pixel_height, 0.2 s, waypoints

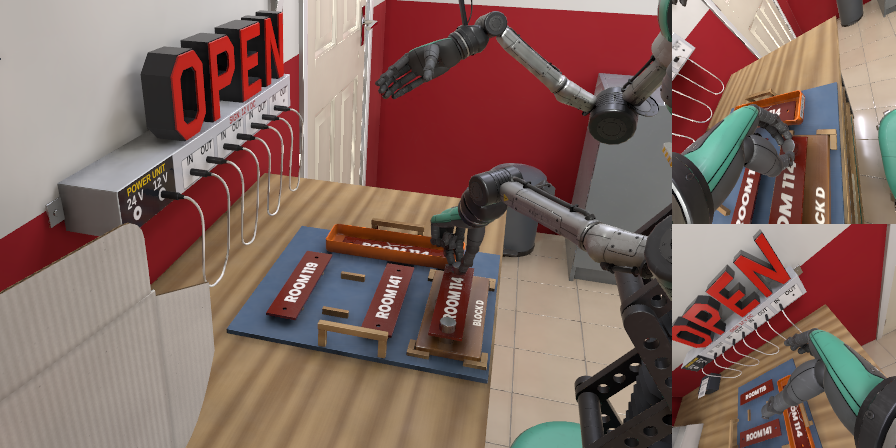R 143 316 1267, -51 39 -77, -72 31 63, 96, tips 15 -12 123, 21 106 124, 4 106 125, -13 107 122, -28 104 102. L 233 569 980, -1 100 0, 27 0 -96, 17, tips 14 -31 124, 24 -64 125, 6 -62 124, -10 -40 62, -21 -39 56. Base. Camera 633, 1 45 89, 100 -2 0

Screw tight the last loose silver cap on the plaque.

R403079317 L459261063500517500484t503480493i499508497m500508497r500500497l500500498 B500500500
